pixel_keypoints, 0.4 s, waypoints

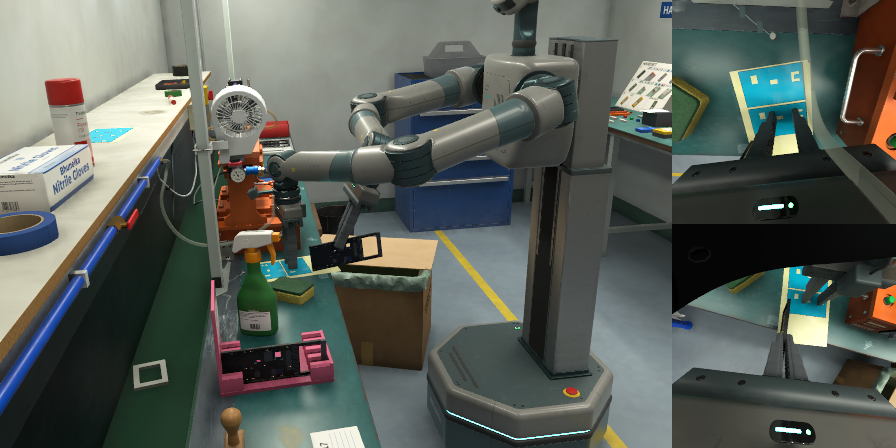R 9 46 1536, -37 88 29, -25 -39 89, 5. L -119 99 1594, 3 94 33, -30 -31 90, 30. Base. Camera 632, -3 -94 -33

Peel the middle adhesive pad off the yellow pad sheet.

R520463500503528502501523497 L451495501452554501456565501 B500500500
